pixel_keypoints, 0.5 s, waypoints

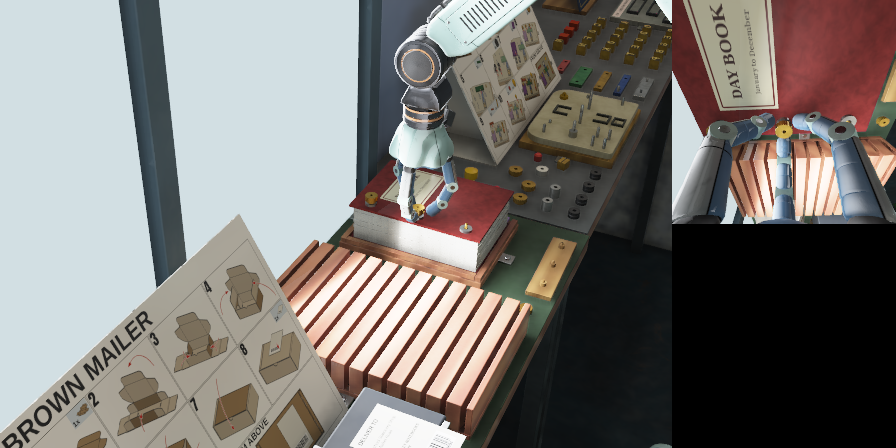R 127 -26 1462, 0 83 55, 50 48 -72, 24, tips 0 -21 147, 17 10 147, -17 10 147. Base. Camera 894, 0 -83 -56

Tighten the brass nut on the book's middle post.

R585371500575469493587476507t500508499i493495499m507496499
